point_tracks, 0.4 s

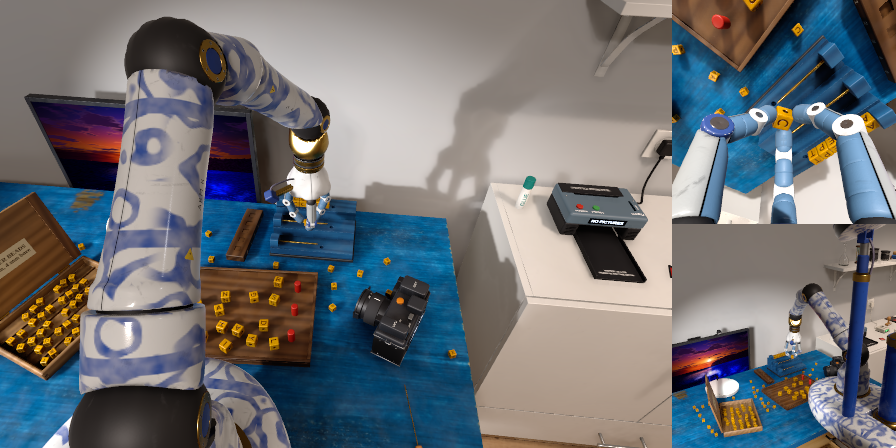R -60 -10 905, -5 70 71, -18 -71 68, 18, tips 0 -17 147, 16 9 147, -14 8 146. Base. Camera 731, 3 -73 -68
0: (307.8, 175.5, 0.820)
1: (308.8, 224.5, 0.892)
2: (306.4, 212.5, 0.918)
3: (0.000, -0.017, 0.147)
4: (0.016, 0.009, 0.147)
5: (-0.014, 0.008, 0.146)
base: (0.000, 0.000, 0.000)

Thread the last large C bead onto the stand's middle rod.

0: (334.8, 172.0, 0.867)
1: (332.3, 215.4, 0.948)
2: (334.4, 208.5, 0.963)
3: (0.000, -0.013, 0.145)
4: (0.010, 0.005, 0.144)
5: (-0.009, 0.007, 0.144)
